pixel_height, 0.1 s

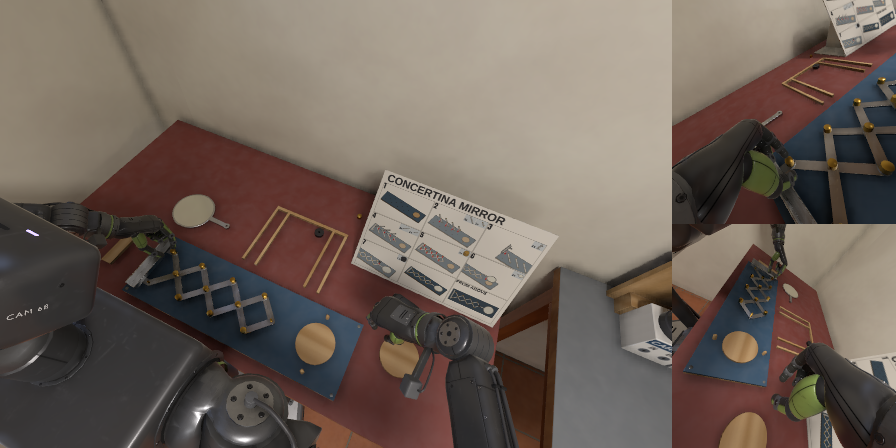R 137 677 170, 0 100 0, -72 0 69, 10, tips 15 29 125, 15 64 125, 7 43 74, -10 40 66, -21 39 59. L -423 783 409, 27 94 -21, -68 3 -74, 10, tips 15 -29 124, 15 -65 126, 6 -44 74, -10 -40 66, -21 -39 59. Base. Camera 838, 5 84 54, 100 -6 0

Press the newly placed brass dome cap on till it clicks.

R380331162500500500501t500500500i500500500m500501499r500500500l501499499 L162251056500500500499t500500500i500500500m500500500r500500500l500500500 B500500500
